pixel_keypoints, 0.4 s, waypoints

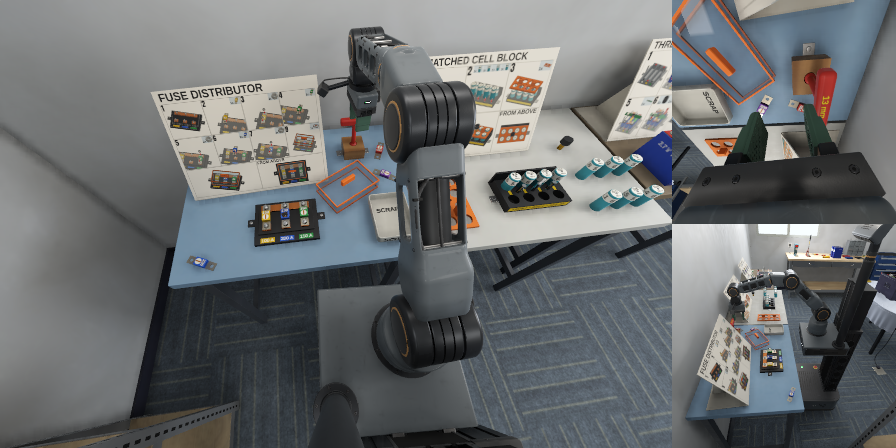R 66 -296 722, 0 51 86, -24 -83 49, 46. Base. Head -4 60. Camera 649, 0 -50 -87

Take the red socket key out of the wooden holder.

R529263537526337532523316532 B500500500 E501500
